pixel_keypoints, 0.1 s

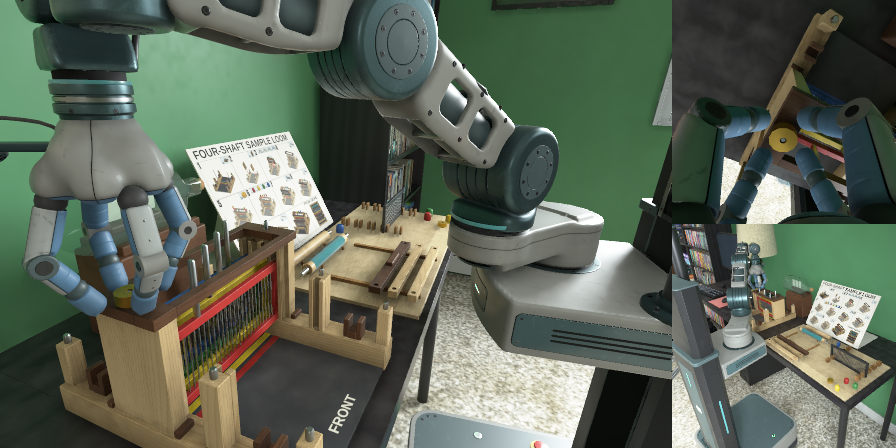R -203 60 375, -1 95 32, 65 -23 72, 42, tips 0 -30 158, 30 0 158, 0 30 158, -30 0 158. Base. Camera 388, 2 -94 -33

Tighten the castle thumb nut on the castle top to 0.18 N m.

R271407497269610487313570509t500500500i500500500m500500500r500500500 B500500500
